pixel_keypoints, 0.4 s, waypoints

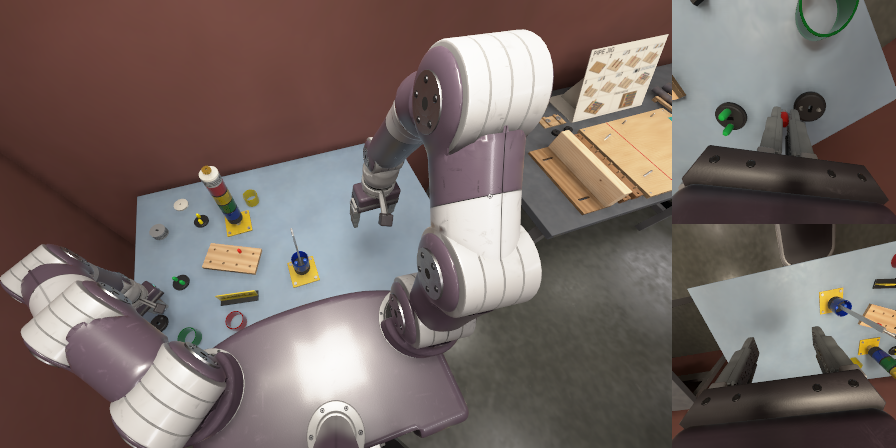R 88 -19 710, 0 49 87, -95 26 -15, 76. L -570 271 914, 0 49 87, -53 74 -41, 11. Base. Camera 1000, 0 -50 -87

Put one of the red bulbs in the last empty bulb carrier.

R540445500551480500516495500 L295622495316639498321632493 B500500500
